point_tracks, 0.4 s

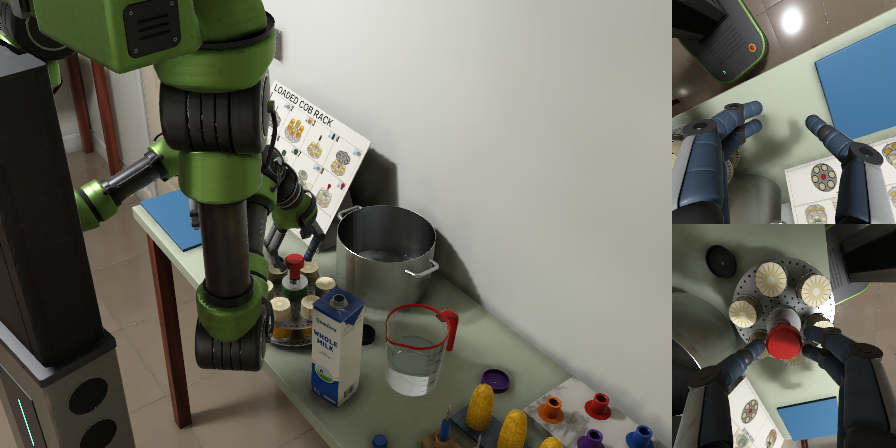R -84 70 1428, -4 83 56, -91 21 -37, 41, tips 0 -30 145, 12 30 146, -12 27 146. L -301 -20 1582, -3 82 57, -11 -57 81, 48, tips 0 33 145, 12 -32 146, -12 -32 147. Base. Camera 1902, 3 -82 -57
0: (293.9, 207.7, 1.360)
1: (307.4, 253.9, 1.439)
2: (279.5, 260.7, 1.417)
3: (0.000, -0.030, 0.145)
4: (0.012, 0.030, 0.146)
5: (-0.012, 0.027, 0.146)
10: (196.8, 168.1, 1.513)
11: (201.8, 205.9, 1.610)
12: (200.5, 222.8, 1.555)
13: (0.000, 0.033, 0.145)
14: (0.012, -0.032, 0.146)
15: (-0.012, -0.032, 0.147)
base: (0.000, 0.000, 0.000)

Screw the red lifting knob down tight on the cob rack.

0: (294.0, 207.6, 1.361)
1: (299.2, 250.1, 1.449)
2: (287.8, 264.1, 1.409)
3: (0.000, -0.027, 0.145)
4: (0.012, 0.023, 0.146)
5: (-0.012, 0.023, 0.146)
10: (196.9, 168.1, 1.513)
11: (201.8, 205.9, 1.610)
12: (200.5, 222.8, 1.555)
14: (0.012, -0.031, 0.146)
